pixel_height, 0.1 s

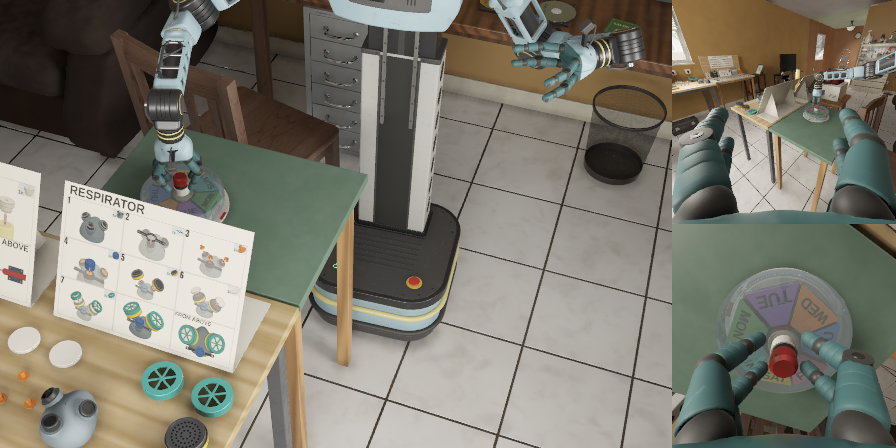R -365 1352 1470, 0 100 0, -99 0 -11, 36, tips 19 -26 131, 19 26 131, -19 26 131, -19 -26 131. L 405 1055 1475, -94 7 -33, -33 2 94, 112, tips 19 66 131, 19 -66 131, -19 -66 131, -19 66 131. Base. Camera 1451, 0 71 70, 100 0 0

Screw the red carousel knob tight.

R179176100500500500500t500500499i500500500m500500500r500500500 L532071396500500500500 B500500500
